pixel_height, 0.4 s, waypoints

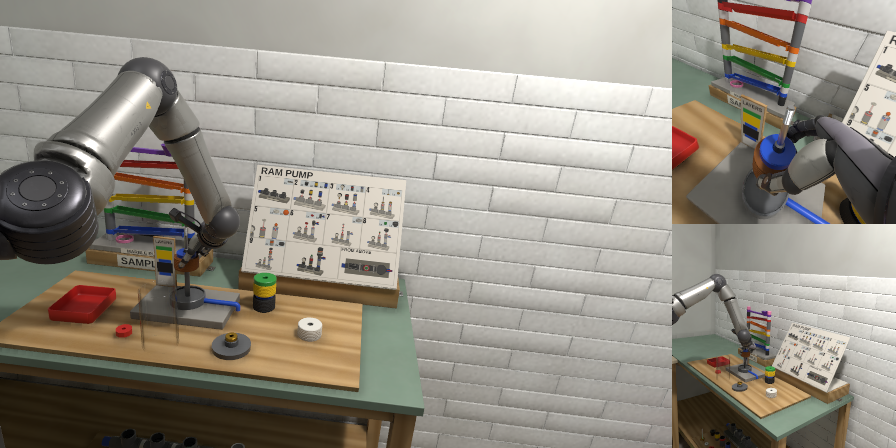R -311 459 944, -57 82 2, 4 0 100, 50, tips 12 8 105, 20 70 106, 6 70 105, -8 36 47. Base. Camera 611, 3 34 94, 100 -9 0

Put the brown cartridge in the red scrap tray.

R181206278500496500485t501513499i500493499m500492499r500500500
